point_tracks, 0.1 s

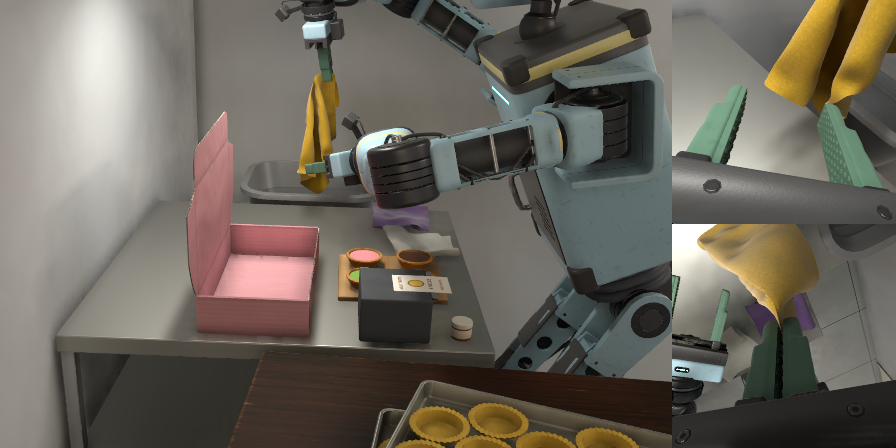R -18 -316 1611, 13 87 48, 21 -50 84, 2. L -28 -120 1590, -64 3 77, 75 -20 63, 54. Base. Camera 580, 3 -94 -35
0: (318.6, 17.3, 1.554)
1: (325.4, 75.6, 1.602)
2: (327.7, 72.1, 1.620)
10: (359.6, 160.1, 1.498)
11: (334.8, 162.8, 1.614)
12: (307.8, 168.3, 1.567)
base: (0.000, 0.000, 0.000)

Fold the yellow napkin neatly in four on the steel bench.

0: (318.6, 17.4, 1.554)
1: (325.5, 75.5, 1.603)
2: (327.6, 72.4, 1.620)
10: (352.5, 163.0, 1.504)
11: (330.3, 163.8, 1.621)
12: (302.4, 169.0, 1.576)
